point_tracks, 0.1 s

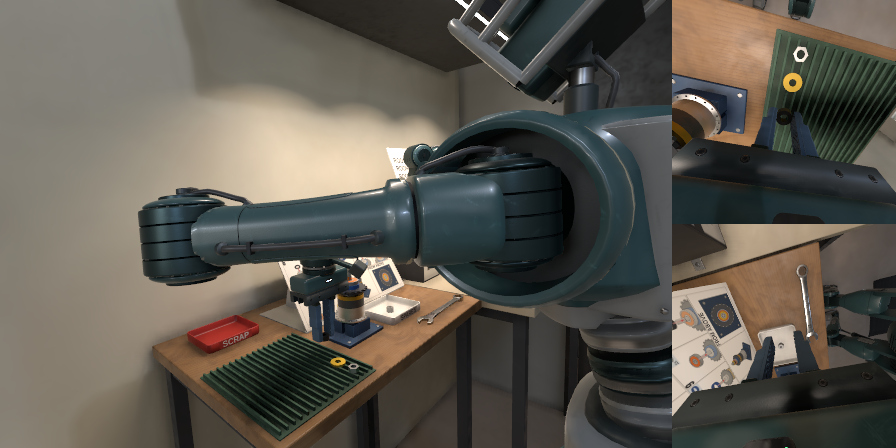R 228 31 908, 7 99 13, 72 4 -70, 28. L -24 209 656, 6 99 13, -69 13 -71, 21. Base. Camera 1227, -6 -99 -13
0: (418.4, 189.6, 0.893)
1: (412.4, 234.0, 0.925)
2: (428.3, 235.0, 0.892)
10: (318.3, 270.6, 0.641)
11: (314.7, 334.8, 0.642)
12: (329.8, 327.2, 0.671)
base: (0.000, 0.000, 0.000)

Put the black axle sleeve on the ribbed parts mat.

0: (418.4, 189.5, 0.893)
1: (412.3, 233.8, 0.925)
2: (428.2, 234.9, 0.892)
10: (318.1, 284.6, 0.641)
11: (316.4, 347.7, 0.645)
12: (327.7, 341.5, 0.667)
